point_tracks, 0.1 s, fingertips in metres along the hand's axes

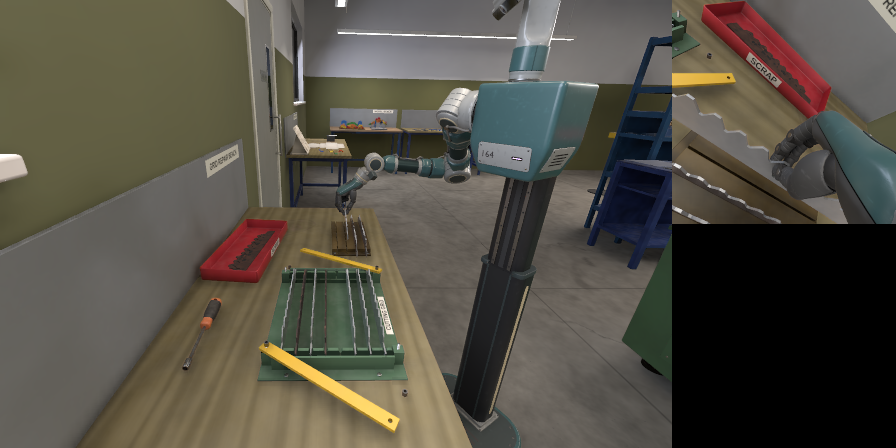R 38 -50 1242, -2 93 38, -100 -1 -5, 0, tips 16 42 123, 24 53 125, 6 53 125, -10 42 57, -22 41 52. Base. Camera 553, 2 -93 -38
0: (345.6, 181.5, 1.197)
1: (347.0, 210.7, 1.243)
2: (342.1, 210.6, 1.242)
3 thumb: (0.016, 0.042, 0.123)
4 index: (0.024, 0.053, 0.125)
5 middle: (0.006, 0.053, 0.125)
6 ring: (-0.010, 0.042, 0.057)
7 little: (-0.022, 0.041, 0.052)
base: (0.000, 0.000, 0.000)

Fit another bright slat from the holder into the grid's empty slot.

0: (344.9, 184.6, 1.137)
1: (346.6, 215.1, 1.182)
2: (341.3, 215.0, 1.181)
3 thumb: (0.023, 0.087, 0.090)
4 index: (0.017, 0.028, 0.111)
5 middle: (0.004, 0.028, 0.108)
6 ring: (-0.010, 0.042, 0.056)
7 little: (-0.022, 0.042, 0.051)
